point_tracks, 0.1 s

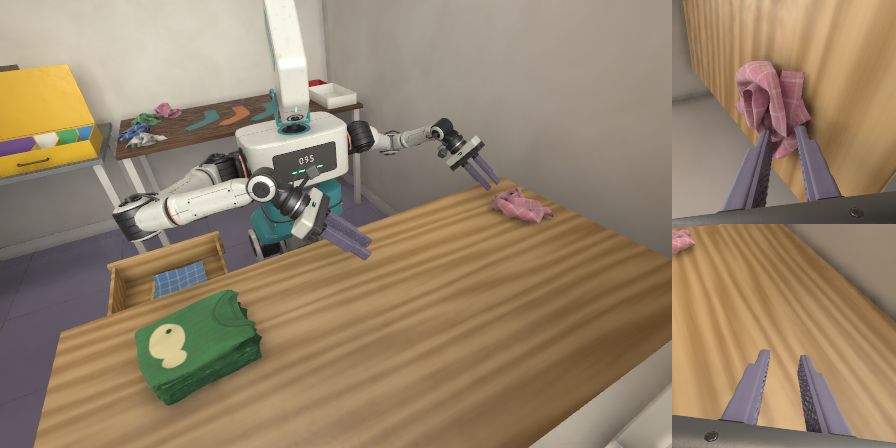R 64 53 737, 82 52 25, -13 59 -80, 33. L 545 -142 1144, 66 75 -5, -45 44 78, 27. Base. Camera 1450, -6 -81 -59
0: (319.2, 218.6, 0.707)
1: (364.1, 239.0, 0.758)
2: (362.8, 254.2, 0.716)
10: (467.4, 157.2, 1.150)
11: (485.4, 186.1, 1.163)
12: (496.5, 178.8, 1.126)
base: (0.000, 0.000, 0.000)

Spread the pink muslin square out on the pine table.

10: (467.6, 157.0, 1.150)
11: (485.4, 186.0, 1.163)
12: (496.5, 178.7, 1.126)
